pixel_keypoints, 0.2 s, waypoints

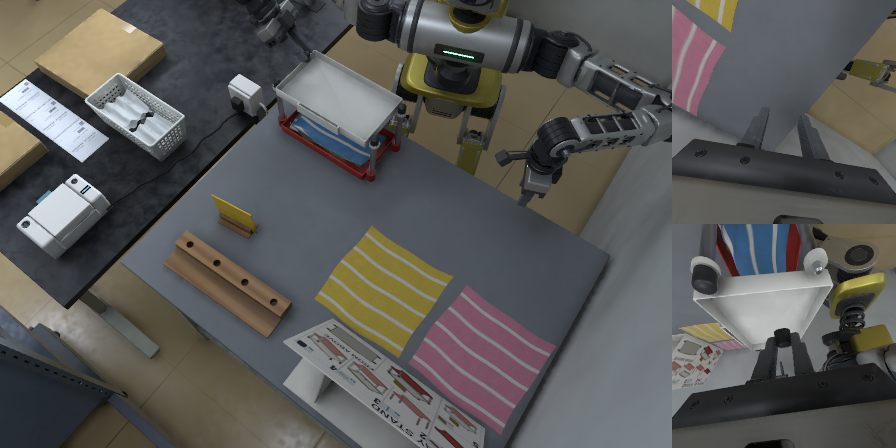R -79 -438 1331, 65 59 48, 42 -81 41, 20. L 427 -72 1180, 1 45 89, 27 -86 43, 41. Base. Camera 1236, -1 -45 -89

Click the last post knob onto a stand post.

R435190500467248503470240497 L703408500687435500684468500 B510499443
